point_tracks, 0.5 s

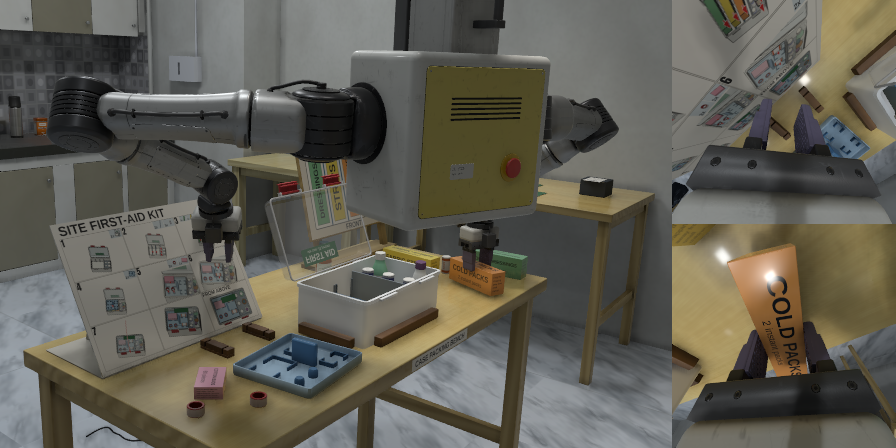R 375 107 1865, -3 97 23, 86 -9 50, 45. L -246 61 1482, -2 84 55, 100 4 -2, 30. Base. Camera 588, 3 -97 -23
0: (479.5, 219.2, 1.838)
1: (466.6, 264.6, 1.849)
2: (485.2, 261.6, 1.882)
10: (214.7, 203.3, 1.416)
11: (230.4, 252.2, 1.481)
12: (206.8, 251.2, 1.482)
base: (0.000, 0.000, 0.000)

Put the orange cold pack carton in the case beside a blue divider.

0: (462.7, 195.4, 1.781)
1: (451.5, 242.2, 1.795)
2: (467.8, 239.7, 1.823)
10: (214.8, 203.3, 1.417)
11: (230.6, 252.0, 1.482)
12: (206.9, 251.1, 1.483)
